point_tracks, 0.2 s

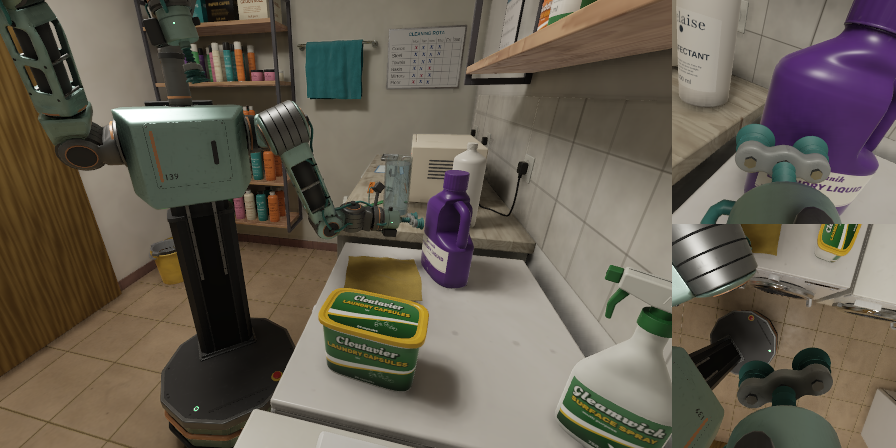R -241 -250 527, 21 89 42, 22 37 -90, 40. L 231 -9 841, 99 5 10, 7 37 -93, 40. Camera 466, -1 -92 -40
0: (167.1, -1.8, 0.477)
1: (200.4, 81.0, 0.554)
2: (193.9, 79.1, 0.500)
10: (375.6, 217.5, 0.829)
11: (421.3, 223.6, 0.813)
12: (414.2, 216.0, 0.869)

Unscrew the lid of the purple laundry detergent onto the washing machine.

0: (166.8, -2.0, 0.478)
1: (200.2, 80.8, 0.555)
2: (193.6, 78.8, 0.500)
10: (373.8, 201.4, 0.816)
11: (418.7, 214.6, 0.799)
12: (412.9, 208.1, 0.855)
